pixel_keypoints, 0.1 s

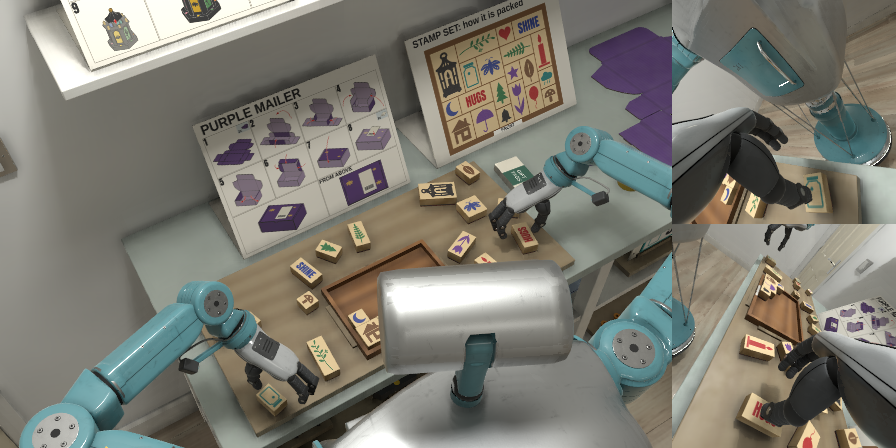R 365 11 1419, 4 66 75, -99 12 -5, 50, tips 15 14 124, 21 80 125, 4 79 125. L -93 277 1195, 5 65 76, -95 -19 23, 66, tips 16 -6 125, 21 -87 125, 4 -87 126. Base. Camera 1182, -5 -65 -76

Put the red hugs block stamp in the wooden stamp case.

R699441511706496513671508509t500499500i500500500m500500500 L435690500421736499467754500t500499500i500500500m500500500
